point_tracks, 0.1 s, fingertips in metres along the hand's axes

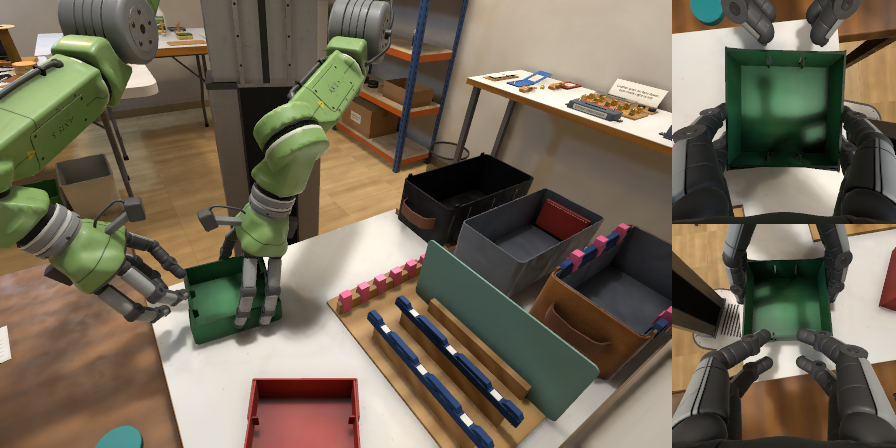R -240 95 510, 48 53 70, 41 57 -71, 28, tips 18 -22 147, 18 22 146, -18 22 147, -18 -22 146. L -147 98 560, -36 81 45, -40 -57 71, 117, tips 18 67 147, 18 -66 147, -18 -68 148, -18 68 147. Base. Camera 455, 5 -79 -60
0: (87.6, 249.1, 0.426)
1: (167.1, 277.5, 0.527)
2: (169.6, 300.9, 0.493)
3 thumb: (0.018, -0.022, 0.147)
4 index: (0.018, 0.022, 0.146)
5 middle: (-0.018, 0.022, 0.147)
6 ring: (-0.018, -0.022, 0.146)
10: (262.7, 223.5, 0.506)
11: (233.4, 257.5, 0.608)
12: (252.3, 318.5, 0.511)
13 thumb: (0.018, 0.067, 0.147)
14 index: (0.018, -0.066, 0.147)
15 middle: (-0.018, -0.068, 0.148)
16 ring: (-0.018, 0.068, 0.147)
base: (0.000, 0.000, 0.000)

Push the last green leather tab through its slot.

0: (75.9, 226.5, 0.409)
1: (154.4, 263.5, 0.512)
2: (156.4, 287.3, 0.478)
5 middle: (-0.018, 0.022, 0.146)
10: (262.7, 223.6, 0.506)
11: (233.5, 257.4, 0.609)
12: (252.6, 318.9, 0.511)
13 thumb: (0.018, 0.067, 0.148)
14 index: (0.018, -0.067, 0.147)
15 middle: (-0.018, -0.069, 0.148)
16 ring: (-0.018, 0.067, 0.148)
